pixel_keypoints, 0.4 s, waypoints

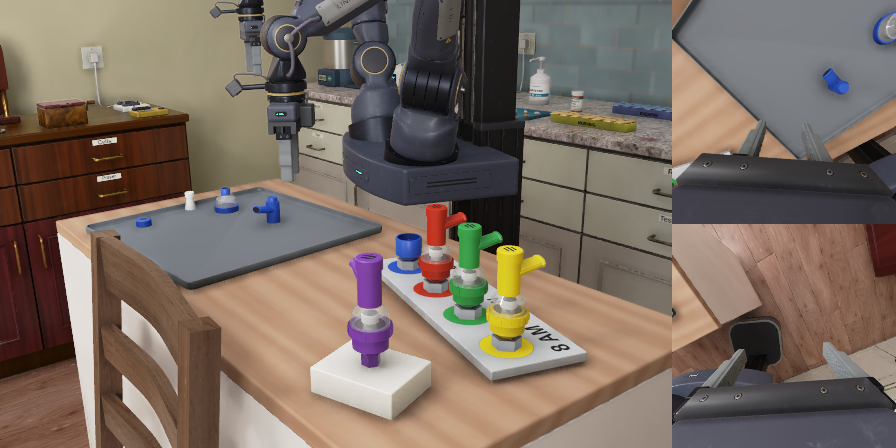R -211 -398 1890, 3 95 30, -25 -29 93, 110. L -79 -92 1264, 3 95 30, 11 -30 95, 51. Base. Camera 421, -3 -95 -30

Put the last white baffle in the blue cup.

R415196500 L396310578405400574396414578 B500500500
